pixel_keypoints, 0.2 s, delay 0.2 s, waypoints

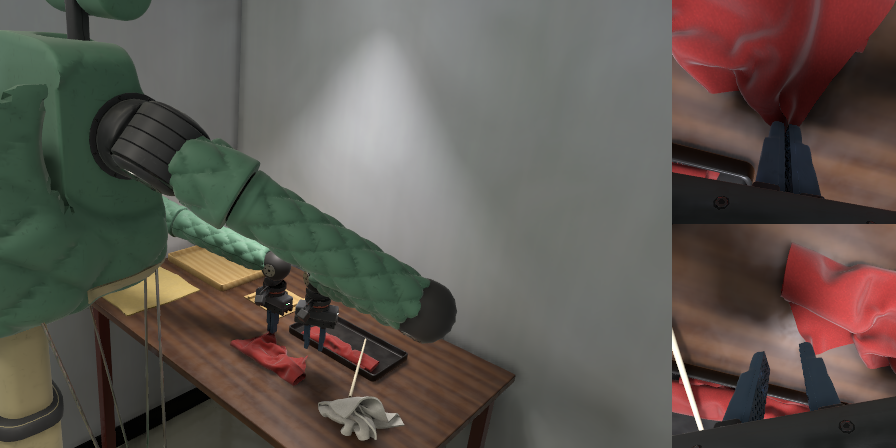R -61 332 1586, -10 93 35, -98 -16 15, 28. L -193 314 1741, -9 93 35, -79 -28 54, 2. Base. Camera 957, 9 -93 -35

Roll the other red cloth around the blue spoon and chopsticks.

R481621499485681500469676500 L433593504427642505435648503 B500500500
